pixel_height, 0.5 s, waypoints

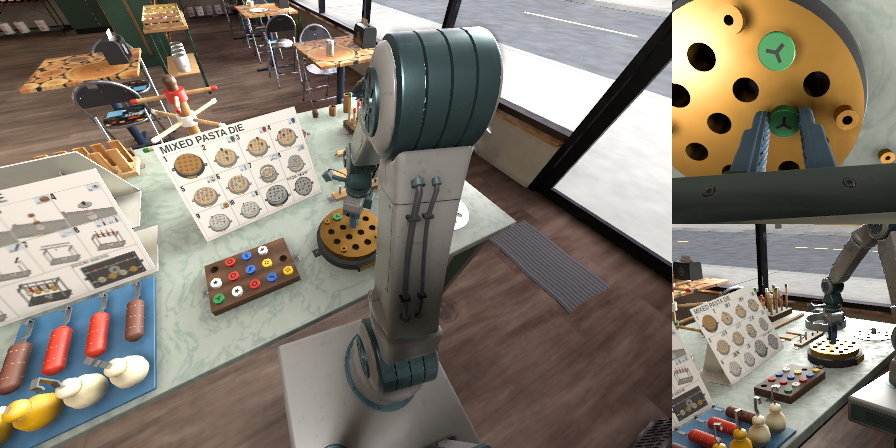R 58 562 478, 0 100 -1, 33 1 94, 25. Camera 628, 0 77 64, 100 0 0

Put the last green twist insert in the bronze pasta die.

R354217075500500500515
